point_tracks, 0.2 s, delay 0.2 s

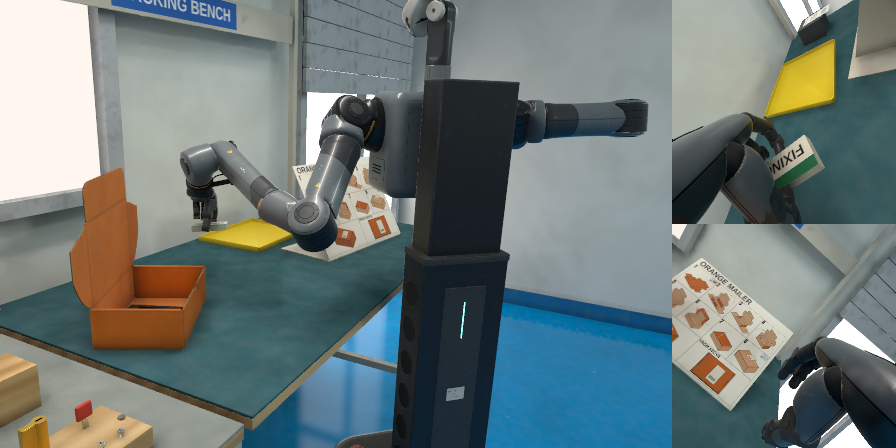R 392 -173 1712, -40 82 40, -78 -54 32, 52, tips 17 12 124, 27 81 124, 6 81 125, -13 40 67. L -340 14 1375, -5 97 24, 17 25 -95, 21, tips 16 -21 108, 26 -71 109, 6 -45 64, -13 -42 57. Base. Camera 1299, 4 -97 -24
0: (471.5, 138.8, 1.663)
1: (462.3, 176.4, 1.700)
2: (443.8, 165.3, 1.723)
3: (0.017, 0.012, 0.124)
4: (0.027, 0.081, 0.124)
5: (0.006, 0.081, 0.125)
6: (-0.013, 0.040, 0.067)
10: (207.3, 183.9, 1.346)
11: (207.2, 230.3, 1.356)
12: (208.1, 226.3, 1.395)
13: (0.016, -0.021, 0.108)
14: (0.026, -0.071, 0.109)
15: (0.006, -0.045, 0.064)
16: (-0.013, -0.042, 0.057)
base: (0.000, 0.000, 0.000)

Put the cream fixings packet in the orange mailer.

0: (471.4, 138.8, 1.663)
1: (462.2, 176.4, 1.700)
2: (443.7, 165.3, 1.723)
4: (0.027, 0.080, 0.125)
5: (0.006, 0.080, 0.125)
10: (193.0, 189.3, 1.247)
11: (193.5, 238.4, 1.264)
12: (194.8, 235.6, 1.289)
13: (0.019, -0.032, 0.105)
14: (0.025, -0.060, 0.105)
